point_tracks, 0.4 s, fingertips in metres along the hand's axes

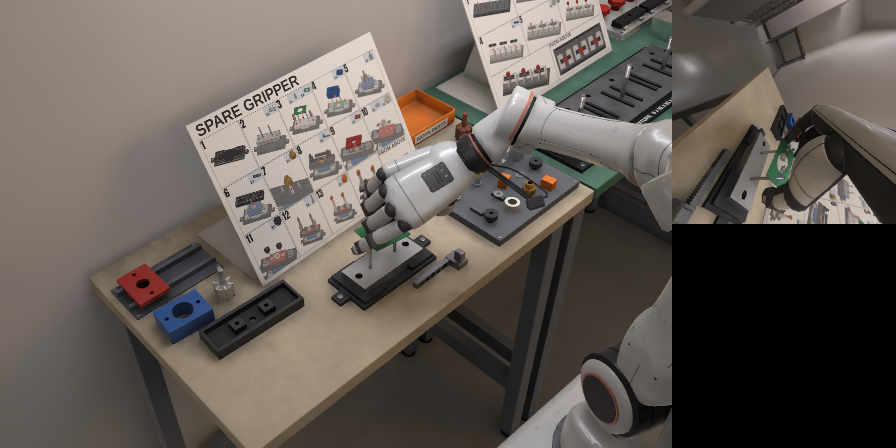R 81 16 1247, -42 40 82, -74 37 -56, 62, tips 22 9 177, 22 123 178, 9 62 105, -14 57 94, -30 55 84. Base. Camera 942, -4 -74 -67
0: (421.1, 202.2, 1.148)
1: (401.4, 223.5, 1.269)
2: (366.3, 242.1, 1.224)
3 thumb: (0.022, 0.009, 0.177)
4 index: (0.022, 0.123, 0.178)
5 middle: (0.009, 0.062, 0.105)
6 ring: (-0.014, 0.057, 0.094)
7 little: (-0.030, 0.055, 0.084)
base: (0.000, 0.000, 0.000)

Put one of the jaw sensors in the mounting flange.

0: (424.1, 197.7, 1.147)
1: (401.7, 221.5, 1.267)
2: (366.7, 237.9, 1.218)
